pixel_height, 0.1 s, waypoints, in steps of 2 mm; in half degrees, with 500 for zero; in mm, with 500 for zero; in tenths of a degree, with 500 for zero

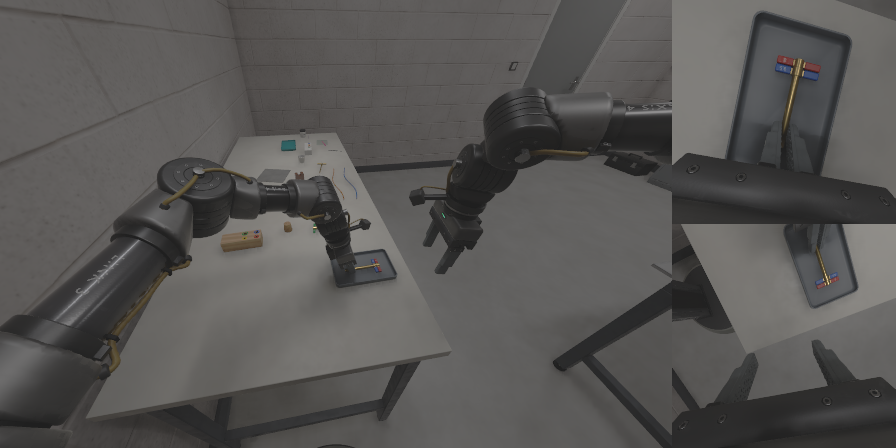R 222 368 352, -12 99 0, -1 0 100, 72. L 47 537 459, 30 95 5, 19 -1 -98, 9. Base. Camera 1376, 0 62 78, 100 0 0

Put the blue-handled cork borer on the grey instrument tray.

R433254504500500501500 L350267419500500500517 B500500500
